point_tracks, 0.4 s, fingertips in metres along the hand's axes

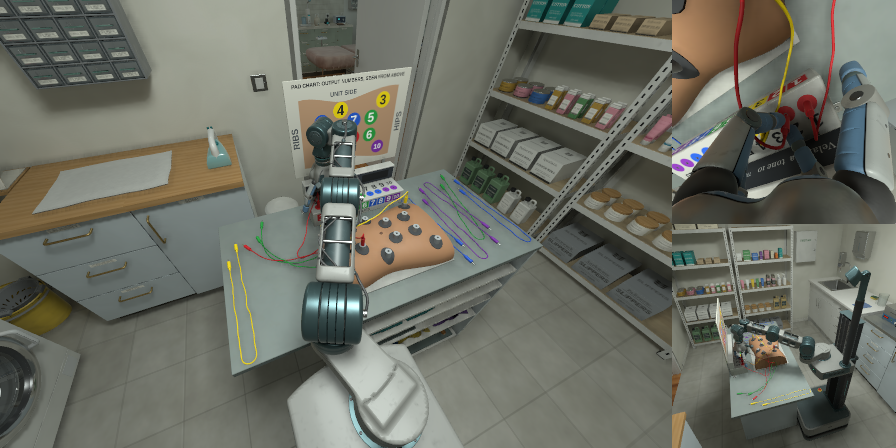R -31 -100 921, 5 66 75, -59 -59 56, 5, tips 0 -11 157, 98 0 155, 0 13 158, -97 0 155. Base. Camera 1570, 0 -70 -71
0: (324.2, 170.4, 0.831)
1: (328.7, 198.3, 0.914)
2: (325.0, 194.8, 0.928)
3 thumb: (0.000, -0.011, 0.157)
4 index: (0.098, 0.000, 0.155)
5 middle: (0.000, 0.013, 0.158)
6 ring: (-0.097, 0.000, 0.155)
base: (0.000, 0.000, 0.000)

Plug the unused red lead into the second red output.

0: (324.1, 168.9, 0.827)
1: (328.3, 196.7, 0.911)
2: (325.3, 193.9, 0.922)
3 thumb: (0.000, 0.003, 0.149)
4 index: (0.095, 0.000, 0.156)
5 middle: (0.000, -0.010, 0.144)
6 ring: (-0.095, 0.000, 0.156)
